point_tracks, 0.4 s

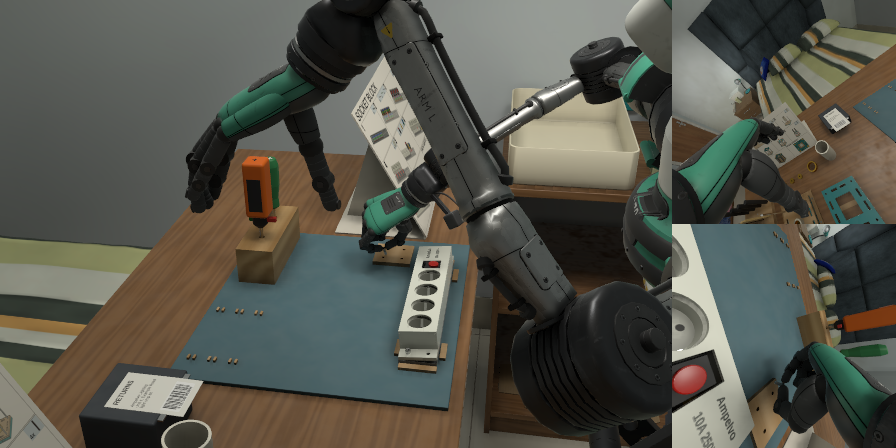R 87 49 1514, -4 62 78, -96 19 -20, 0, tips 17 35 106, 19 54 108, 7 43 71, -10 40 63, -21 39 57. L -63 -27 747, 3 89 46, 98 7 -19, 96, tips 15 12 123, 21 -106 124, 4 -106 125, -13 -107 122, -28 -104 102. Base. Camera 775, -3 -89 -45
0: (386.6, 208.5, 1.420)
1: (385.7, 247.6, 1.516)
2: (375.7, 249.6, 1.512)
3: (0.017, 0.035, 0.106)
4: (0.019, 0.054, 0.108)
5: (0.007, 0.043, 0.071)
6: (-0.010, 0.040, 0.063)
7: (-0.021, 0.039, 0.057)
10: (259.0, 69.0, 0.692)
11: (328.6, 197.8, 0.736)
12: (209.6, 190.1, 0.758)
13: (0.015, 0.012, 0.123)
14: (0.021, -0.106, 0.124)
15: (0.004, -0.106, 0.125)
16: (-0.013, -0.107, 0.122)
17: (-0.028, -0.104, 0.102)
base: (0.000, 0.000, 0.000)

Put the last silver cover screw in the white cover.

0: (382.5, 212.4, 1.416)
1: (386.6, 245.3, 1.519)
2: (376.2, 246.1, 1.518)
3: (0.017, 0.036, 0.105)
4: (0.019, 0.054, 0.107)
6: (-0.010, 0.041, 0.063)
10: (258.8, 69.1, 0.692)
11: (328.5, 197.9, 0.736)
12: (209.4, 190.3, 0.758)
